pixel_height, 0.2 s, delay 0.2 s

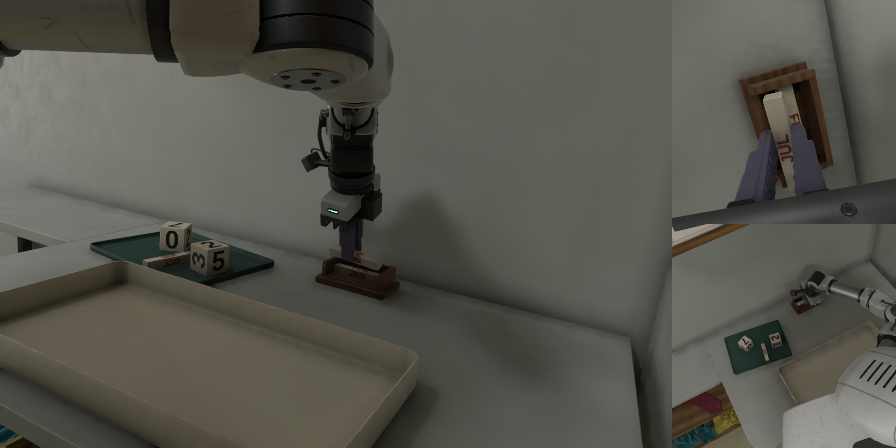R 48 232 817, 11 93 36, 46 -37 81, 14. Base. Camera 299, 2 23 97, 100 -10 0

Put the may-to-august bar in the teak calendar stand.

R351250063501500500494 B500500500
